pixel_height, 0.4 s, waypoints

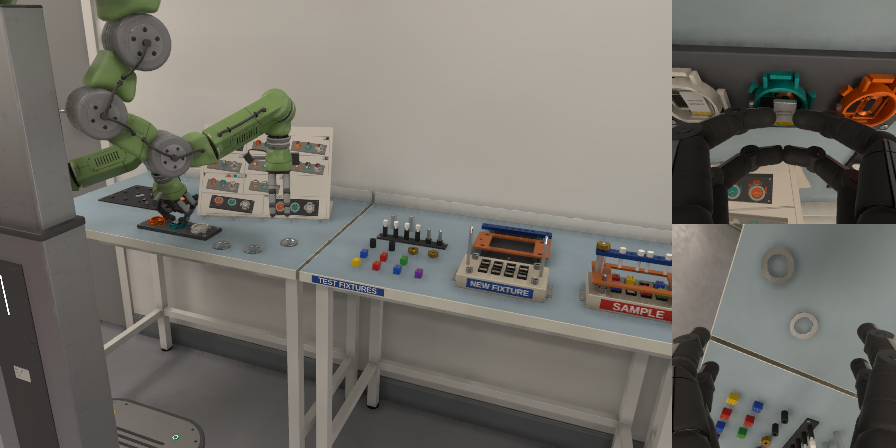R -144 477 1413, 0 100 0, -9 0 100, 126, tips 18 -74 147, 18 74 147, -18 74 147, -18 -74 147. L -456 579 1564, 14 92 36, -93 0 37, 12, tips 18 14 131, 18 -14 131, -18 -7 130, -18 6 131. Base. Camera 612, 0 36 93, 100 -1 0

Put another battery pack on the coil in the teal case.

R279201135 L180217032500500500508t500506500i500494500m500492500r500508500 B500500500
